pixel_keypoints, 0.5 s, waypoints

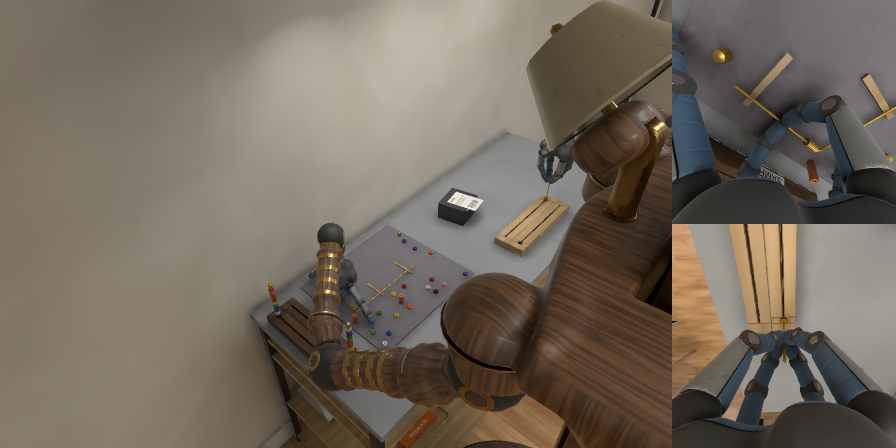R 806 -173 1741, 4 79 61, 7 -61 79, 2, tips 0 -10 180, 10 0 180, 0 11 180, -11 0 180. L 14 254 1552, 10 77 63, 73 -49 48, 2, tips 0 11 163, 146 0 158, 0 -11 163, -146 0 157. Base. Camera 2023, -10 -77 -63

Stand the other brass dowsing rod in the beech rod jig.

R720387500714436494710426507t500483499i517500499m500516499r483500499 L500574500504610499502613502t500493494i491500507m500512491r508500506 B500500500
